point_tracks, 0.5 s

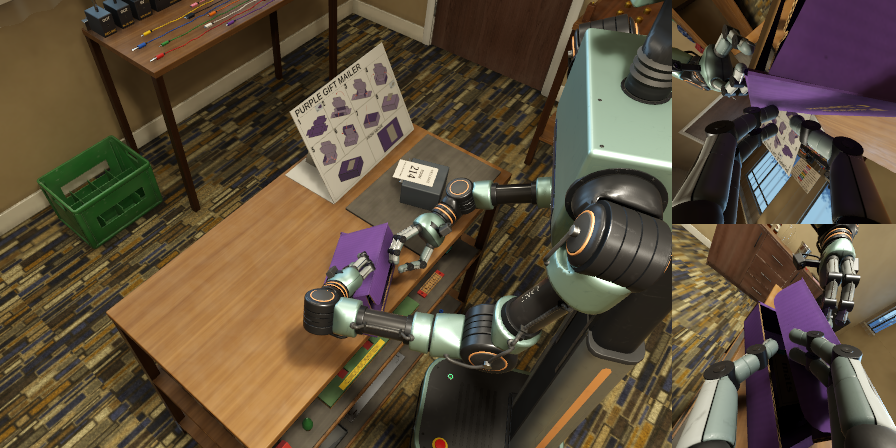R 152 93 1315, -69 69 -22, -63 -72 -28, 11, tips 0 -15 145, 12 14 147, -12 13 146. L 50 93 1269, 33 -33 88, -77 44 45, 12, tips 0 15 145, 12 -14 146, -12 -14 147. Base. Camera 2010, 0 -64 -77
0: (431.0, 227.0, 1.341)
1: (402.3, 266.4, 1.319)
2: (394.4, 257.2, 1.310)
3: (0.000, -0.015, 0.145)
4: (0.012, 0.014, 0.147)
5: (-0.012, 0.013, 0.146)
10: (339.5, 285.3, 1.163)
11: (351.1, 266.0, 1.276)
12: (361.9, 260.4, 1.262)
13: (0.000, 0.015, 0.145)
14: (0.012, -0.014, 0.146)
15: (-0.012, -0.014, 0.147)
base: (0.000, 0.000, 0.000)

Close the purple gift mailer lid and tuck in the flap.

0: (428.0, 235.3, 1.366)
1: (399.8, 274.0, 1.345)
2: (391.9, 264.9, 1.336)
5: (-0.012, 0.015, 0.147)
10: (348.0, 293.2, 1.178)
11: (357.9, 273.7, 1.292)
12: (369.3, 269.0, 1.278)
13: (0.000, 0.015, 0.146)
14: (0.012, -0.013, 0.146)
15: (-0.012, -0.015, 0.147)
